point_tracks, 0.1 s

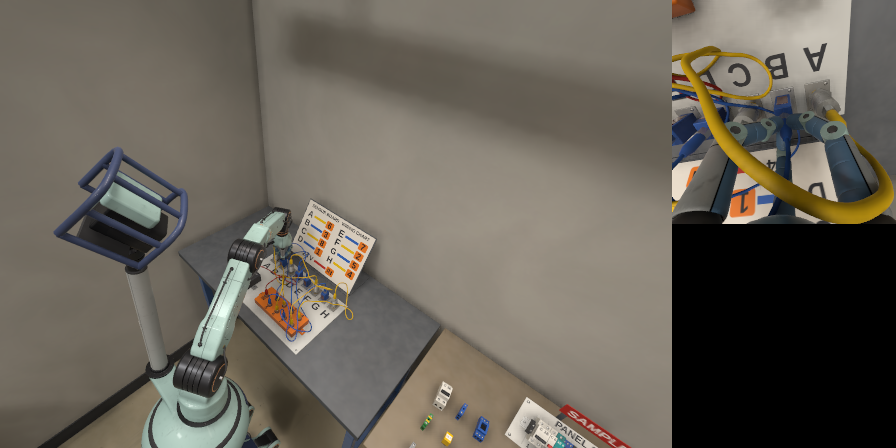R -262 156 1531, -8 76 64, -11 -65 75, 6, tips 0 -9 145, 11 5 145, -10 5 146. Base. Camera 1191, 7 -77 -64
0: (281.4, 236.6, 1.454)
1: (282.2, 256.3, 1.521)
2: (282.3, 252.5, 1.541)
3: (0.000, -0.009, 0.145)
4: (0.011, 0.005, 0.145)
5: (-0.010, 0.005, 0.146)
base: (0.000, 0.000, 0.000)

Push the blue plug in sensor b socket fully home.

0: (281.6, 238.7, 1.462)
1: (282.2, 260.8, 1.515)
2: (282.4, 252.0, 1.561)
3: (0.000, 0.021, 0.123)
4: (-0.028, -0.016, 0.109)
5: (0.029, -0.016, 0.108)
